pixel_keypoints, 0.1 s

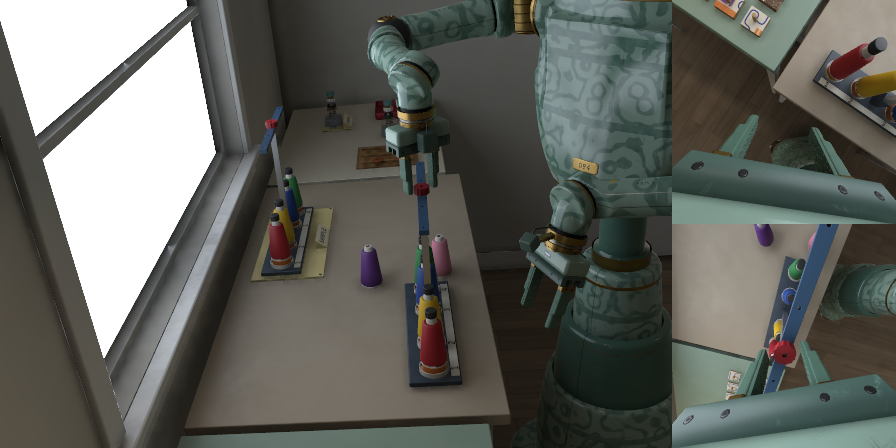R 161 -76 1434, 10 89 44, 89 -28 35, 43. L 356 150 1314, -21 91 34, -30 -40 87, 70. Base. Camera 936, -11 -89 -45

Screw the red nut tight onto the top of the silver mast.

R579349500570446498596431502 L723534500 B500500500
